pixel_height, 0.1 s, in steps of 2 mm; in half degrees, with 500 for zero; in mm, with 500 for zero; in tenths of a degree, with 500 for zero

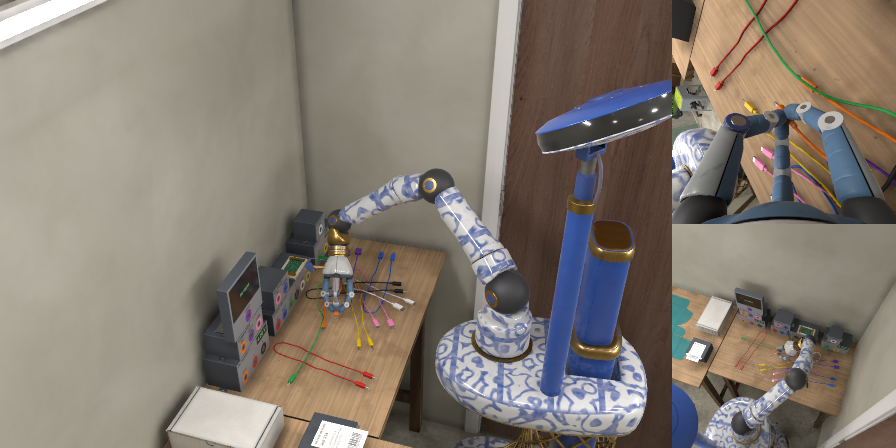R -55 1293 1573, -7 77 -64, 7 64 76, 1, tips 0 -5 143, 11 3 146, -10 3 146. Base. Camera 2189, -2 54 84, 100 4 0

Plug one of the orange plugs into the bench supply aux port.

R336296460498514500501t500503499i477495486m523495486 B500500500
